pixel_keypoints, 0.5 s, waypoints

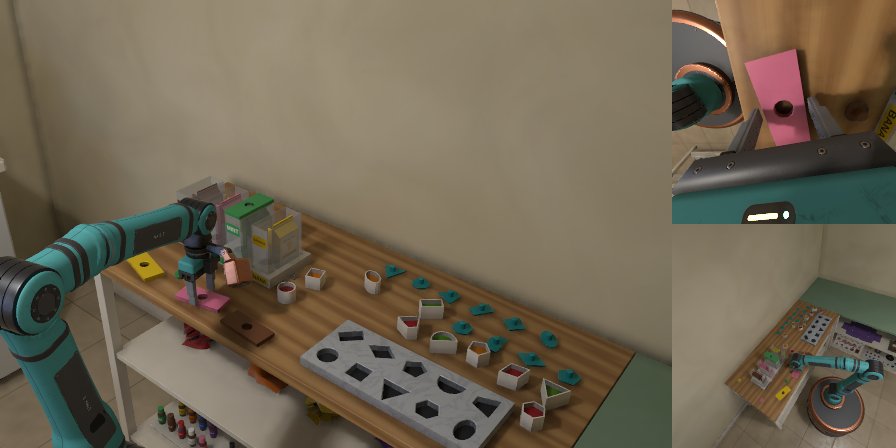R -345 176 1836, -2 87 50, 45 -43 78, 64. Base. Camera 1103, 2 -87 -50

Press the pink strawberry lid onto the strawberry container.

R363547502356618503376593502 B500500500
